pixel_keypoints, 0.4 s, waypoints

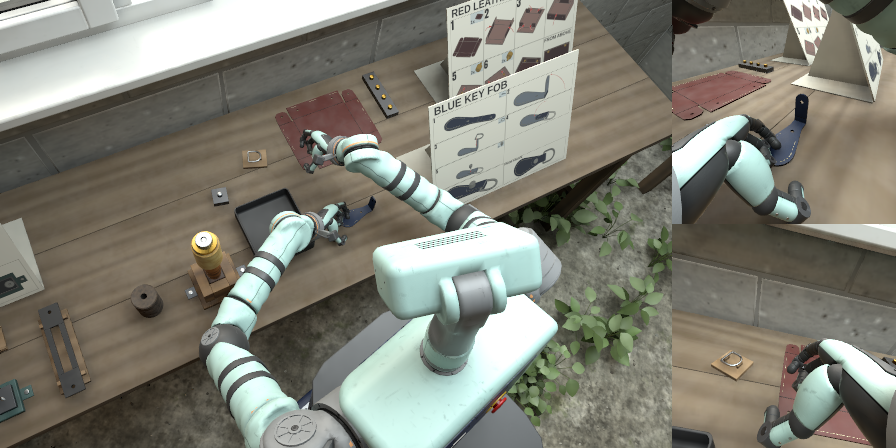R -81 -159 1310, -60 44 67, -20 -89 41, 29, tips 13 11 91, 13 68 92, 5 36 63. L 29 11 1325, 59 46 66, -13 87 -48, 29, tips 13 -11 91, 13 -68 91, 5 -37 62. Base. Camera 1199, 9 -43 -90

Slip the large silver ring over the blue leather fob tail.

R458348513435403516433375518t499500500i500500500m500500500 L481471502510522501512493504t500500500i500499500m500500501 B500500500
